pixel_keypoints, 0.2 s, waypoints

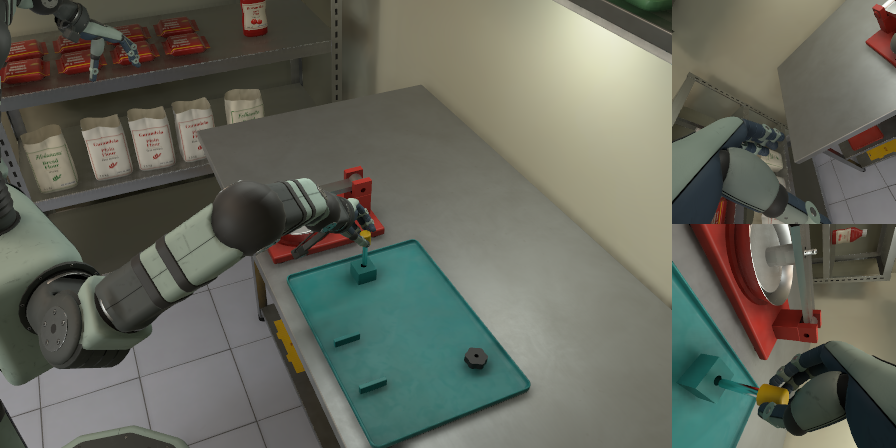R 52 25 1235, 58 58 58, -12 -64 76, 16, tips 12 23 105, 18 52 105, 3 52 105, -10 46 102. L -461 -322 1331, 0 77 63, -73 44 -53, 81, tips 13 10 103, 18 -89 104, 3 -89 105, -11 -90 102. Base. Camera 915, -1 -77 -64

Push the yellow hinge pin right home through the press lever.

R495449489528513499527502489t501513497i499492497m500495498r500501500 L266184500257280500301258500 B500500500
